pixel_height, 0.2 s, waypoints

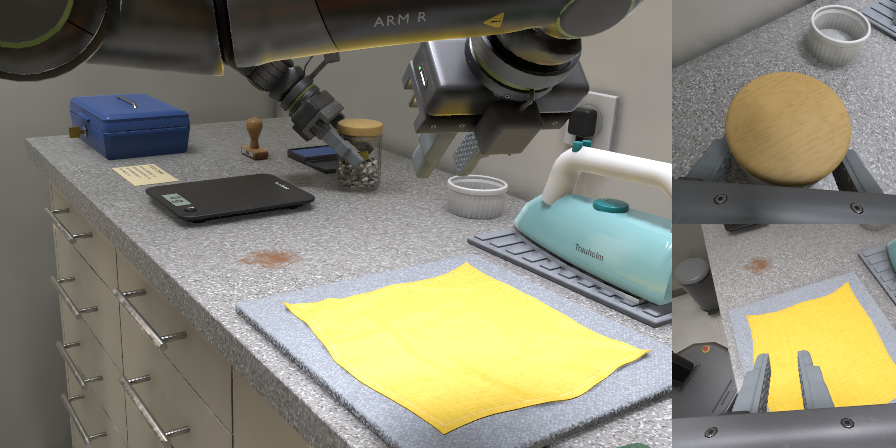R 90 141 593, -20 71 68, 96 0 29, 24. L 50 295 1256, 75 64 -17, -23 1 -97, 74. Camera 352, 1 32 95, 100 -3 0

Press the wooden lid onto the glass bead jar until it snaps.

R446158211 L359153058500500500490
